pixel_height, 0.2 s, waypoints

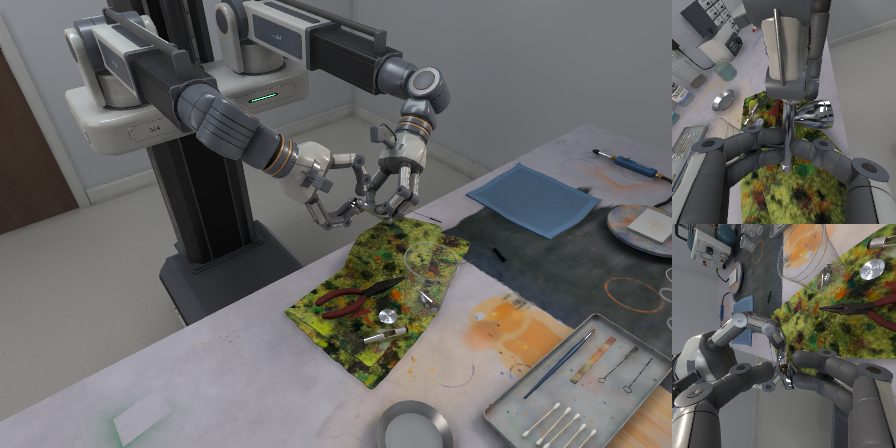R 25 413 576, 73 66 19, -51 70 -50, 17, tips 0 -18 130, 12 17 131, -12 16 130. L 59 441 575, -40 60 -69, -58 42 70, 5, tips 0 15 130, 12 -7 131, -12 -7 131. Camera 543, -2 62 78, 100 3 0

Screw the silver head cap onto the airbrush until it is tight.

R357203129460463489499t500500500i500501500m500500500 L378215102500500500495t500482489i500517486m500517488
